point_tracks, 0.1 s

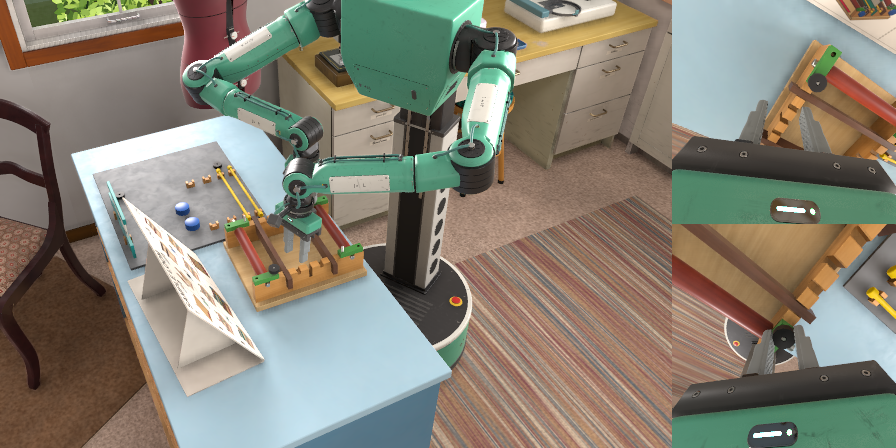R -77 -74 1864, 1 76 65, -96 -18 22, 25. L -95 67 1606, -8 81 59, -72 -45 53, 40. Base. Camera 1267, 0 -76 -65
0: (305.7, 160.7, 1.786)
1: (314.9, 197.7, 1.859)
2: (299.4, 194.9, 1.869)
10: (297.4, 210.0, 1.536)
11: (286.5, 245.2, 1.622)
12: (303.8, 257.2, 1.590)
base: (0.000, 0.000, 0.000)

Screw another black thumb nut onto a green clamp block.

0: (305.3, 161.1, 1.786)
1: (309.2, 198.1, 1.859)
2: (304.2, 194.9, 1.870)
10: (284.9, 211.4, 1.541)
11: (275.3, 246.8, 1.627)
12: (294.9, 256.8, 1.600)
